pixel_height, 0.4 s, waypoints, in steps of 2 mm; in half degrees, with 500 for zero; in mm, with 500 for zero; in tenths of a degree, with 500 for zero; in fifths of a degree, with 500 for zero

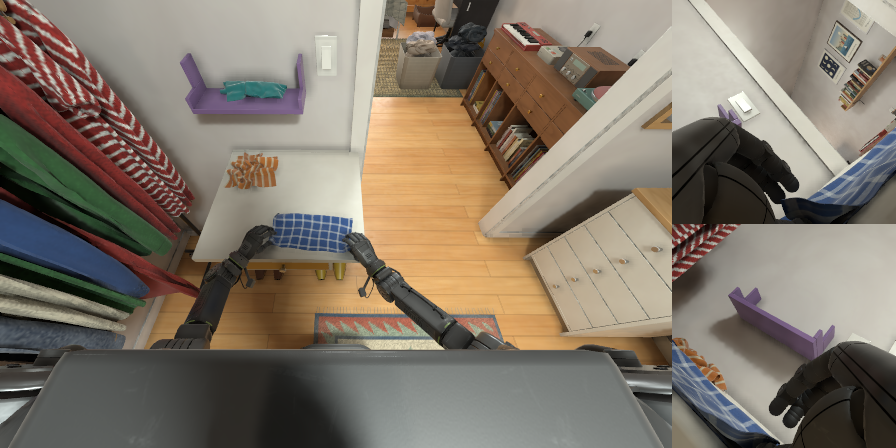R 39 682 356, -48 56 67, -33 -83 46, 20, tips 12 23 104, 18 56 105, 3 56 105, -10 56 102, -23 57 92. L -221 681 383, 49 56 67, -33 83 -45, 20, tips 13 -23 105, 18 -55 105, 3 -56 106, -10 -56 102, -24 -58 92. Base. Head 0 57. Camera 1530, 0 84 54, 100 0 0

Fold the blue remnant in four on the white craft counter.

R348245424499500500520t500490500i500510500m500510500r500510500l500510500 L270237424499500501510t500505500i500495500m500495500r500495500l500495500 B500500500
